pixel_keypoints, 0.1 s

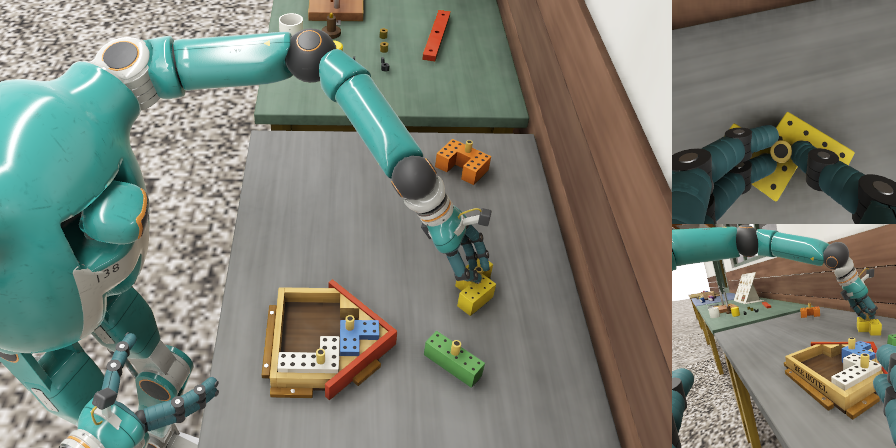R -242 204 1026, 51 -56 65, 86 41 -32, 126, tips 0 -75 146, 12 74 147, -12 74 147. L 252 83 1287, 53 68 51, -30 71 -64, 8, tips 0 13 146, 12 -12 147, -12 -13 147. Base. Camera 1033, 0 -70 -71

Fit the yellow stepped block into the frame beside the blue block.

R272804500 L608500500637573502640561498t500488494i500509496m500510495 B500500500
